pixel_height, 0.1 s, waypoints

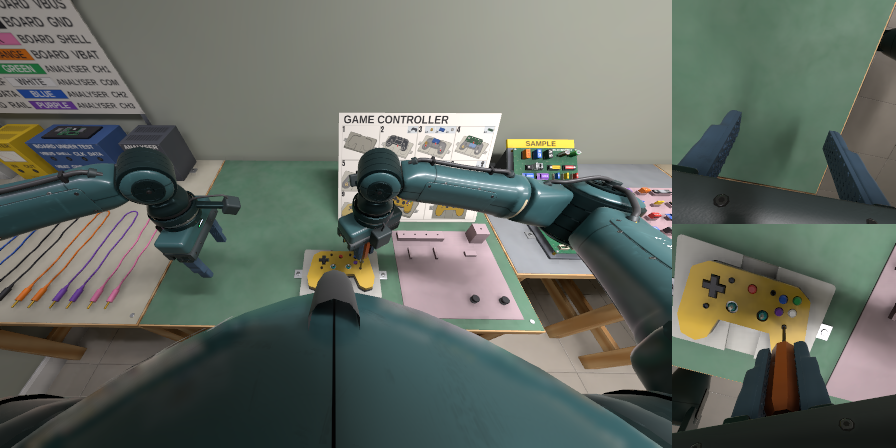R 61 420 259, -1 100 1, 87 0 49, 19. L -258 409 243, 0 100 0, -1 0 -100, 74. Base. Head 0 52. Camera 536, 0 78 62, 100 0 0

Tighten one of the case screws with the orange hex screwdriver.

R363250115500560500481 L212253128499499500500 B500500500 E498499
